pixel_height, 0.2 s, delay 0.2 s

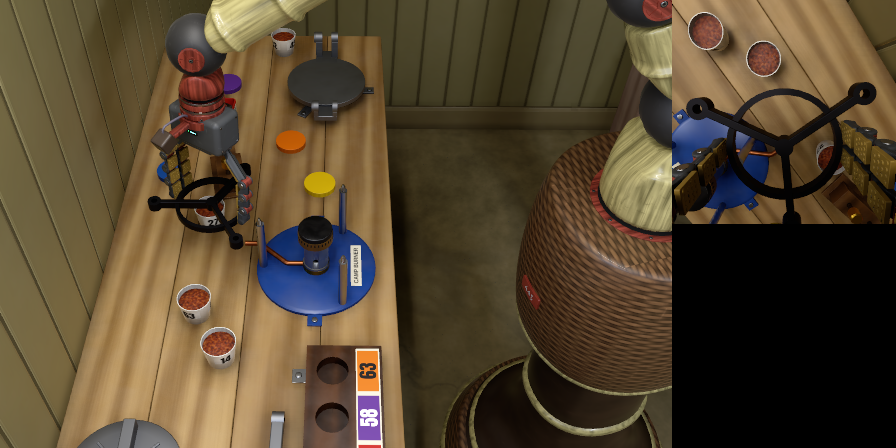R -193 870 854, -4 100 -7, -84 1 54, 113. Camera 1030, 0 73 68, 100 0 0

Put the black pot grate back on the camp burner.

R263181204500500499490
